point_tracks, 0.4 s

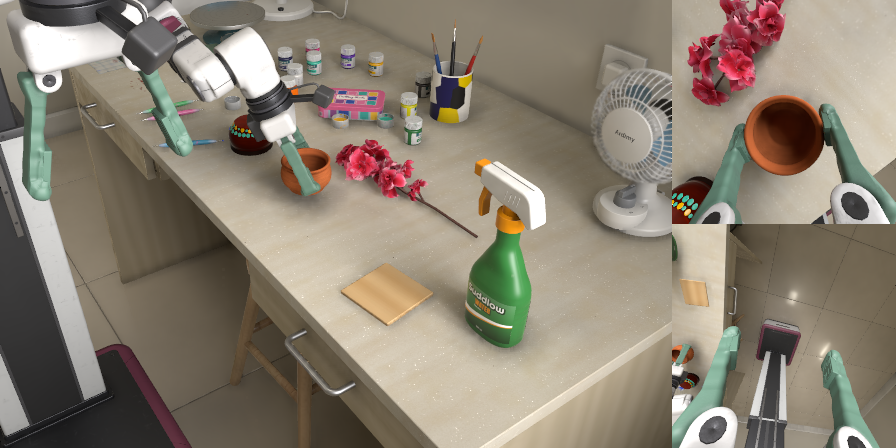R -179 -52 557, 1 81 59, -82 34 -45, 100. L -46 -87 1117, 40 72 56, 8 58 -81, 83. Camera 637, -1 -81 -59
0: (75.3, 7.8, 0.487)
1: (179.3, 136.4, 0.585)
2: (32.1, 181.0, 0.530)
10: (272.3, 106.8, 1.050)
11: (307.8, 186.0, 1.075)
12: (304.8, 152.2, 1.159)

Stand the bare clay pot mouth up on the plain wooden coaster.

0: (75.1, 7.9, 0.487)
1: (179.2, 136.4, 0.585)
2: (32.1, 181.1, 0.530)
10: (272.7, 97.6, 1.038)
11: (308.4, 176.2, 1.068)
12: (305.7, 145.9, 1.143)
